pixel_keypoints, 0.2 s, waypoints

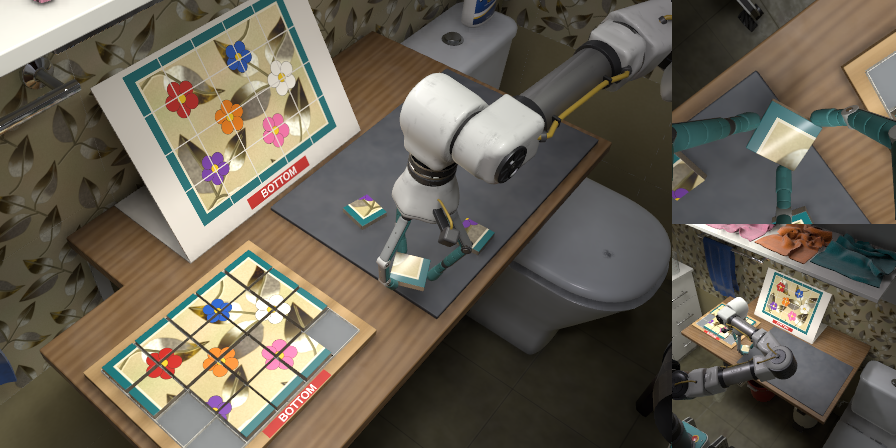R 107 65 1016, -5 64 76, -96 -24 14, 54, tips 0 -31 199, 30 17 199, -31 17 199. Base. Camera 859, 1 -67 -74

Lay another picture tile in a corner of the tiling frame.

R559510477567585490526589471t500504499i492496498m508497499 B500500500
